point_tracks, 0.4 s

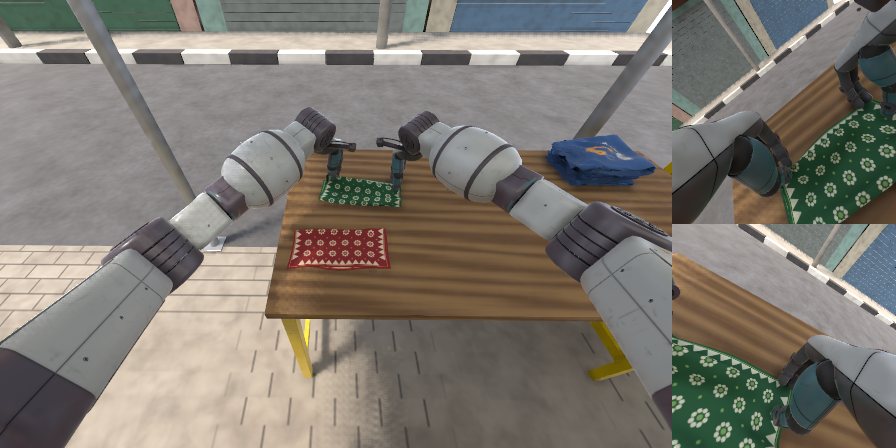R 210 -143 923, -4 78 63, 17 -62 77, 36, tips 21 30 153, 30 85 155, 6 87 155. L -8 -171 897, 0 66 75, -22 73 -65, 0, tips 22 -53 151, 30 -70 153, 6 -67 152. Base. Head 0 48. Camera 1416, 0 -67 -74
0: (401.5, 149.6, 0.847)
1: (394.8, 186.2, 0.901)
2: (394.7, 178.3, 0.944)
3: (0.021, 0.030, 0.153)
4: (0.030, 0.085, 0.155)
5: (0.006, 0.087, 0.155)
10: (332.5, 141.4, 0.807)
11: (332.0, 174.7, 0.891)
12: (333.3, 171.1, 0.904)
13: (0.022, -0.053, 0.151)
14: (0.030, -0.070, 0.153)
15: (0.006, -0.067, 0.152)
base: (0.000, 0.000, 0.000)
head: (0.001, 0.839)

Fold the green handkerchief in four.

0: (401.5, 149.0, 0.855)
1: (395.0, 185.6, 0.907)
2: (395.0, 177.5, 0.953)
4: (0.029, 0.092, 0.155)
10: (332.3, 141.4, 0.808)
11: (331.8, 174.6, 0.892)
12: (333.1, 171.1, 0.905)
13: (0.025, -0.071, 0.144)
14: (0.029, -0.054, 0.147)
15: (0.007, -0.063, 0.150)
head: (-0.002, 0.840)
